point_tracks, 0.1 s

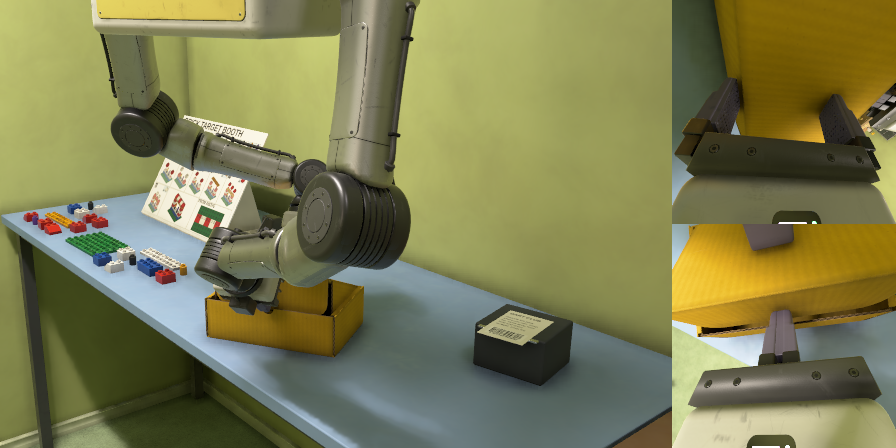R -118 124 1267, 25 42 87, 94 10 -32, 0. L -74 89 1383, -17 96 -21, -29 -25 -92, 94. Base. Camera 556, 1 -96 -27
0: (238.0, 271.0, 1.162)
1: (258.4, 296.9, 1.270)
2: (269.4, 298.4, 1.264)
10: (306.3, 208.5, 1.408)
11: (283.6, 265.6, 1.331)
12: (304.6, 277.6, 1.436)
base: (0.000, 0.000, 0.000)

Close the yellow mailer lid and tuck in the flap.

0: (238.2, 275.3, 1.164)
1: (258.6, 300.6, 1.271)
2: (269.7, 302.2, 1.265)
10: (304.3, 209.8, 1.401)
11: (282.1, 269.2, 1.327)
12: (304.0, 278.6, 1.433)
